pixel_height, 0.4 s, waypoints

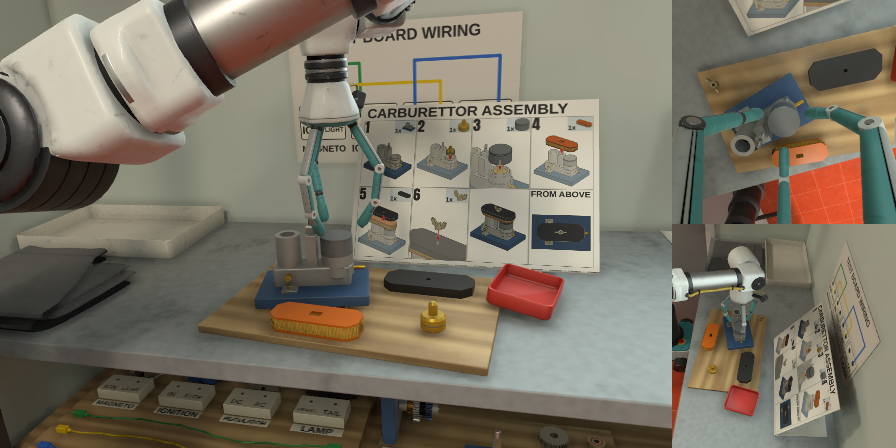R -15 241 770, 0 100 -1, 45 0 -89, 64, tips 0 -38 200, 33 19 199, -33 19 200. Base. Camera 370, -2 31 95, 100 6 0

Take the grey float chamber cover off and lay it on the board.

R336239098501500500499t500500501i500500500m500500500 B500500500
